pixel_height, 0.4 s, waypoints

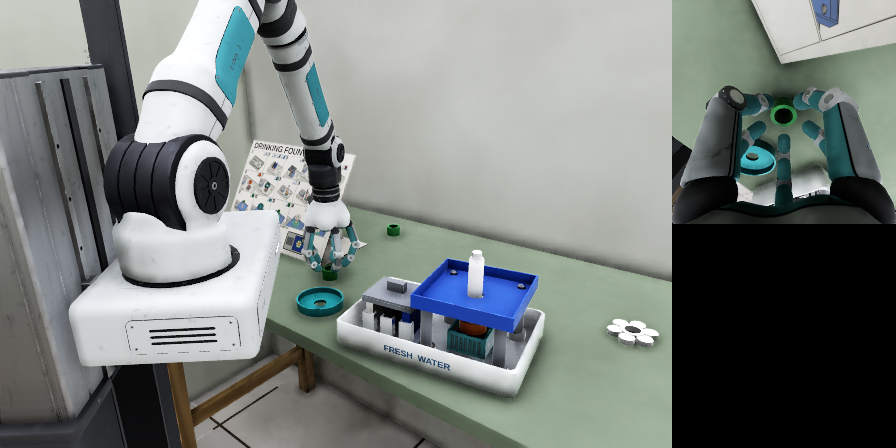R -35 465 1047, 0 100 0, 84 0 -54, 49, tips 0 -32 146, 31 -10 146, 19 26 147, -19 26 146, -31 -10 147. Base. Camera 506, -1 34 94, 100 4 0

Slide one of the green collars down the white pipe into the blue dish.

R329268023499499500501t500500500i500501500m500500500r499500500l500500500 B500501500
